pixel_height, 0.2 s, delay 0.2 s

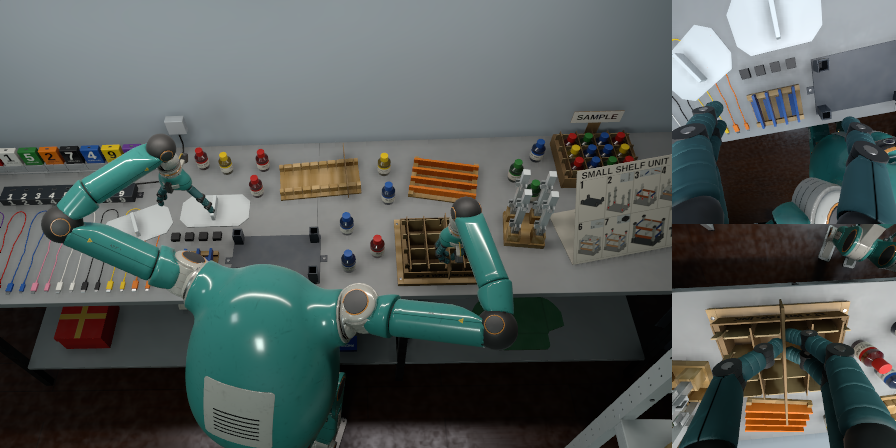R 246 1415 853, -6 100 5, -100 -6 0, 0, tips 0 -8 145, 12 7 146, -12 7 146. L -492 1303 982, 0 100 0, 96 0 -26, 126, tips 0 75 145, 12 -74 147, -12 -74 147. Base. Camera 1551, -4 82 57, 100 5 0

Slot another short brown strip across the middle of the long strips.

R448251137500500501500t500512495i500491496m500490496 L185203249 B500500500
